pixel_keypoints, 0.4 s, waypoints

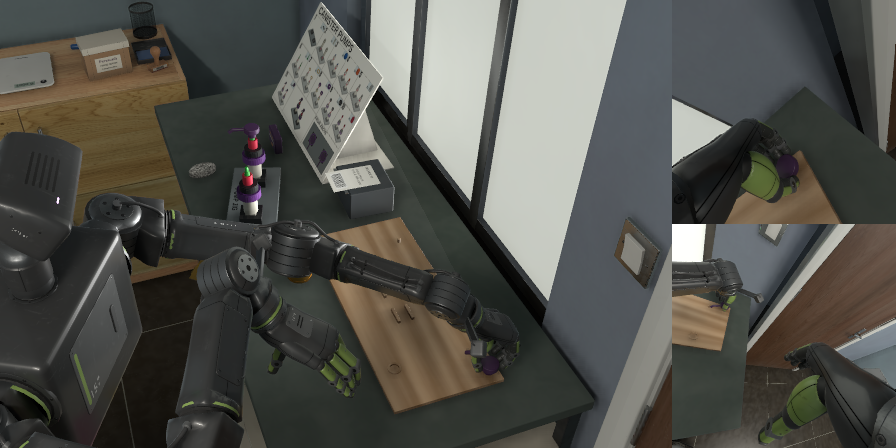R -34 217 1131, 0 76 65, 99 10 -11, 96, tips 15 -12 123, 21 106 124, 4 106 125, -13 107 122, -28 104 102. L 293 262 1452, 0 75 66, -97 17 -20, 31, tips 15 -22 125, 21 -67 125, 4 -69 126, -13 -65 122, -28 -67 109. Base. Camera 1183, 0 -76 -65

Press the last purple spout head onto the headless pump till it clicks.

R474636500437712500515726500 L653613497635682497652677496t501487498i500504499m500504499r500502500l500502500 B500500500
